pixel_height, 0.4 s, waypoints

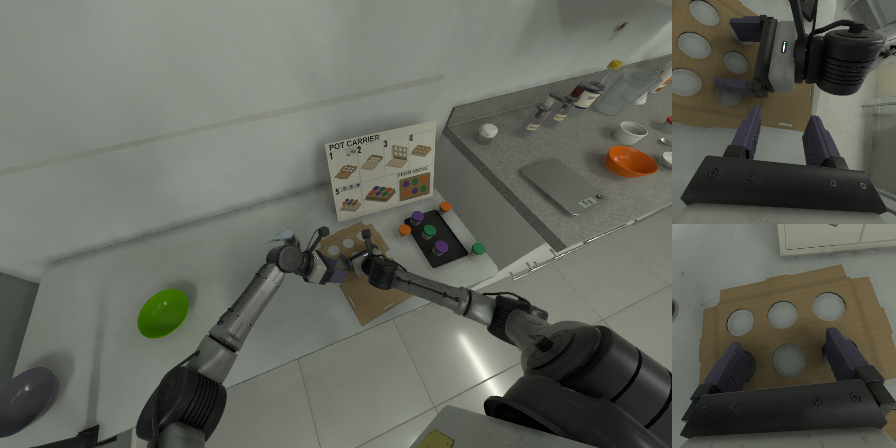R 72 765 358, -36 64 67, 88 0 47, 94. L 0 671 257, 77 64 7, 43 -44 -79, 52. Base. Camera 788, 0 85 53, 100 0 0

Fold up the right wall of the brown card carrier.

R355252021500500500476 L335269117500500500500 B500500500
